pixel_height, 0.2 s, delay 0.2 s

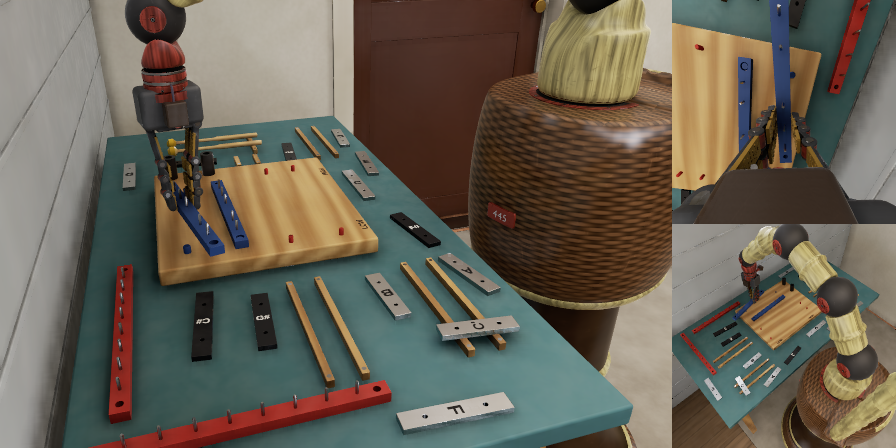R -255 388 863, 0 100 -1, -87 0 -49, 21. Base. Camera 488, 0 46 89, 100 1 0

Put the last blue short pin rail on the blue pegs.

R180182087501527500491 B500500500
